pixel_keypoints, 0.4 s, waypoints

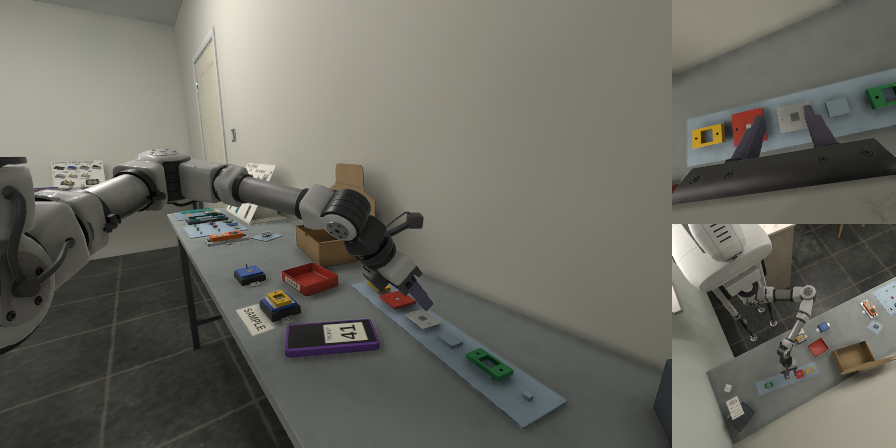R 150 137 575, 60 68 43, 40 21 -89, 54. Camera 328, -2 -97 -24

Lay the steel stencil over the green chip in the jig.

R553558486572602494601631480
